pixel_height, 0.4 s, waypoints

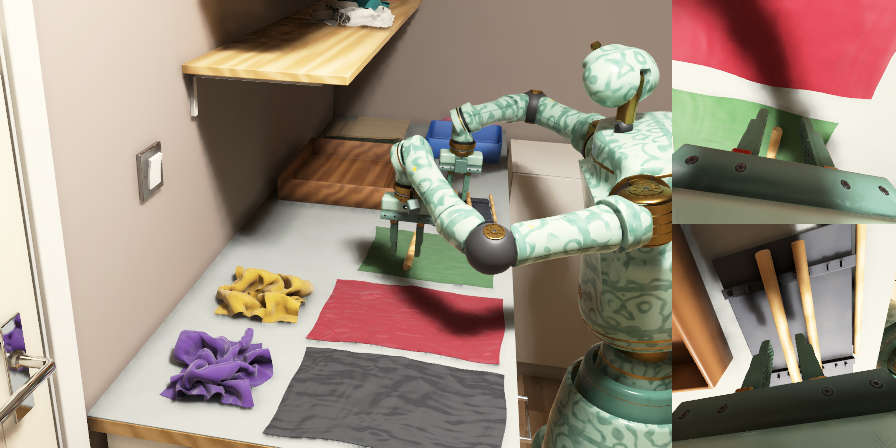R 347 688 1836, -1 100 1, 99 1 -12, 29. L 170 661 1419, 0 100 0, -97 0 23, 40. Base. Camera 740, 1 39 92, 100 -3 0

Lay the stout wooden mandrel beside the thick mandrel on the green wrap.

R455202029500500500500 L405248080 B500500500
